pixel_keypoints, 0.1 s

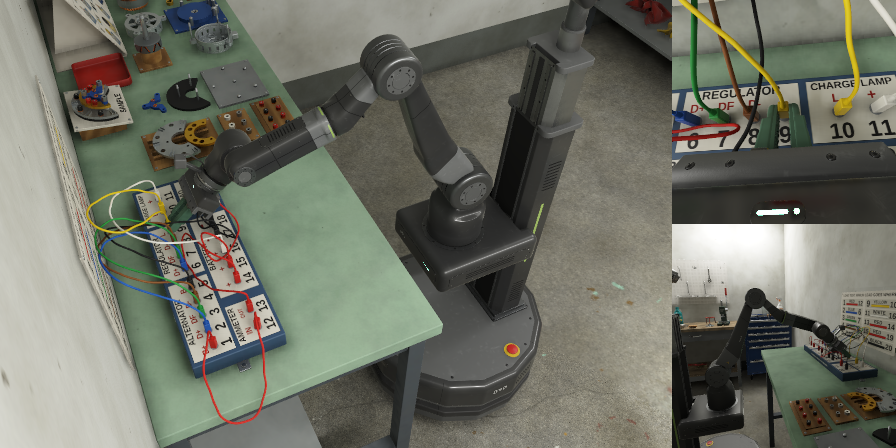R -363 -2 1471, -66 69 30, -41 -67 62, 11. Base. Camera 1146, -1 -67 -74

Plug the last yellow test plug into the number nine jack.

R370448507339508510336499505 B500500500
